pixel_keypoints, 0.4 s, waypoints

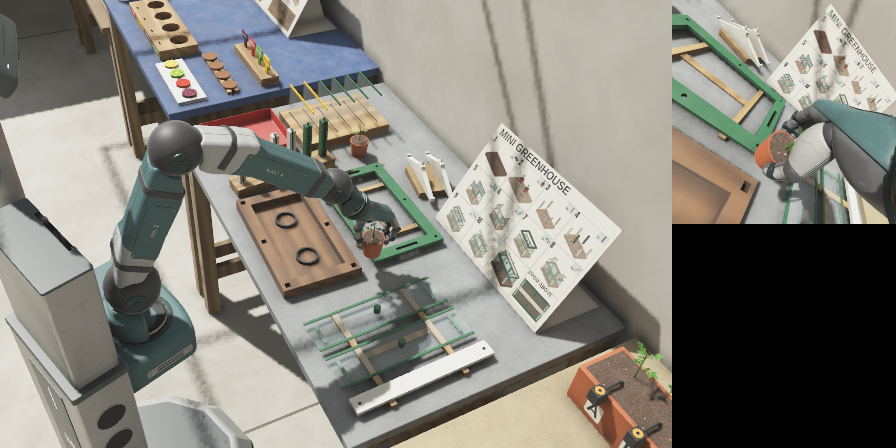R 88 36 1637, -4 73 68, 93 -23 30, 44, tips 15 15 124, 22 74 125, 4 74 125. Base. Camera 1233, 5 -73 -68

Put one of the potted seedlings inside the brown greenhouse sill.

R488453504477515504496506504t501513498i500492498m500496499
